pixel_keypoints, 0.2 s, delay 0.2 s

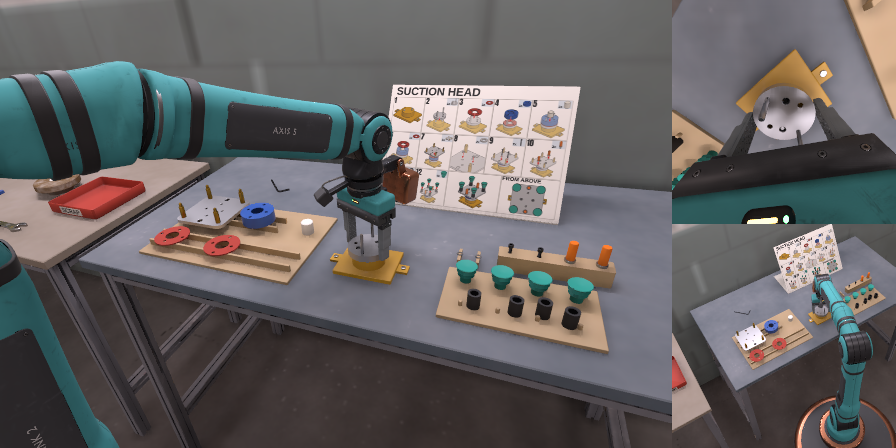R 62 41 798, 8 86 51, -66 -34 68, 79. Camera 1315, -8 -86 -51

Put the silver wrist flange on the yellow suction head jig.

R526449501551547494510514509
